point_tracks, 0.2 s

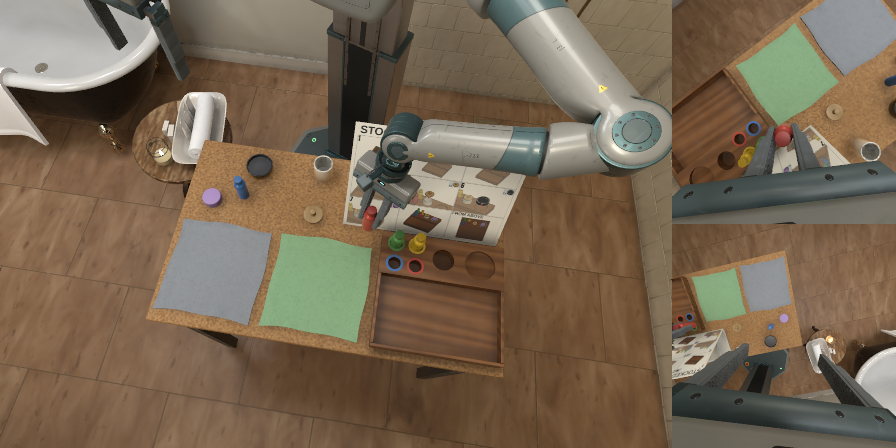R -325 -295 720, -2 38 92, -87 -46 17, 128. L 79 -14 953, -16 54 82, -79 -57 22, 29. Base. Camera 1858, 2 -38 -92
0: (116.2, -7.2, 0.609)
1: (183.1, 71.0, 0.707)
2: (115.8, 38.4, 0.733)
10: (382.7, 184.7, 0.854)
11: (360.8, 210.9, 0.959)
12: (377.7, 222.9, 0.948)
base: (0.000, 0.000, 0.000)

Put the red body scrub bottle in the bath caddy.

0: (116.3, -7.3, 0.609)
1: (183.1, 71.0, 0.707)
2: (115.8, 38.4, 0.733)
10: (418.8, 203.5, 0.843)
11: (399.0, 232.5, 0.943)
12: (406.6, 236.9, 0.939)
